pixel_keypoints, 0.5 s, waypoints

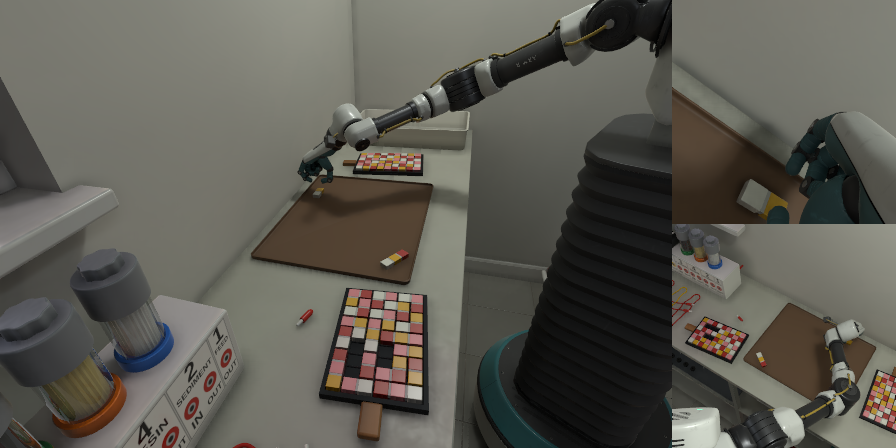R -58 -126 1108, 6 84 54, -95 -12 30, 16, tips 17 25 106, 17 69 108, 7 43 74, -10 40 66, -22 39 60. Base. Camera 526, -7 -84 -53

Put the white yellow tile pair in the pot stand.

R478400519488455516474452519t500499499i500500500m500500500r500500500l500500500 B500500500
